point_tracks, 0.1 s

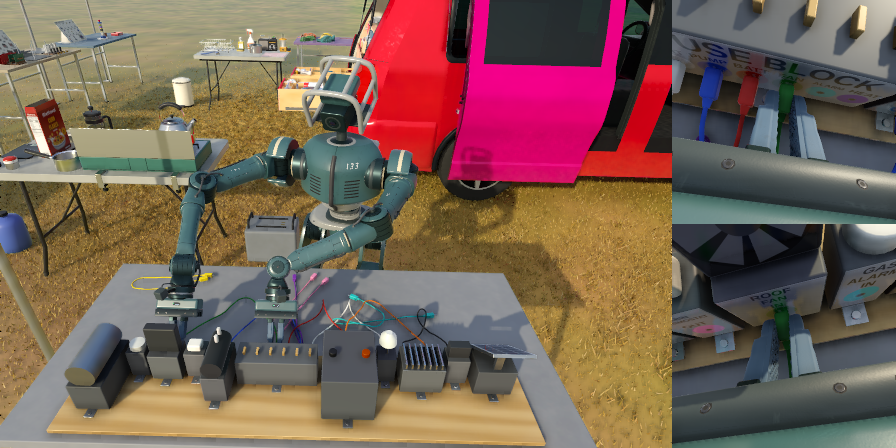R -423 320 1076, -3 98 -17, -100 -3 1, 12. L -162 325 1078, -3 99 -17, -100 -3 0, 12. Base. Camera 894, 2 -85 -52
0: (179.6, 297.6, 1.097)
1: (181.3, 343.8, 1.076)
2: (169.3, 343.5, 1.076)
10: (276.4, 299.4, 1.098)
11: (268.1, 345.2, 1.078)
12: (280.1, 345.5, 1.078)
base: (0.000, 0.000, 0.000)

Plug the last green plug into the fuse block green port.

0: (180.0, 298.0, 1.097)
1: (179.4, 344.1, 1.076)
2: (171.9, 343.9, 1.076)
10: (277.0, 299.9, 1.098)
11: (270.9, 345.8, 1.077)
12: (278.4, 346.0, 1.077)
base: (-0.001, 0.000, -0.001)
